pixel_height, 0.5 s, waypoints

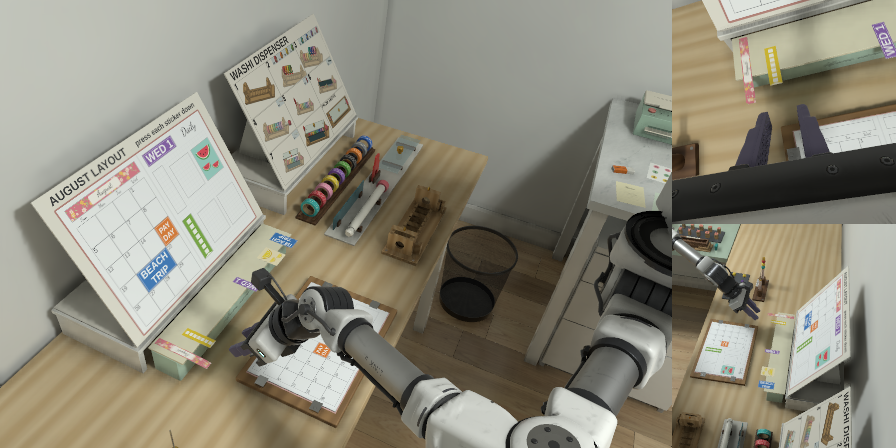R -107 807 624, -60 75 29, 43 0 90, 30. Camera 908, 4 65 76, 100 -7 0

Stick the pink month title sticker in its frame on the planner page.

R196349091501500504500
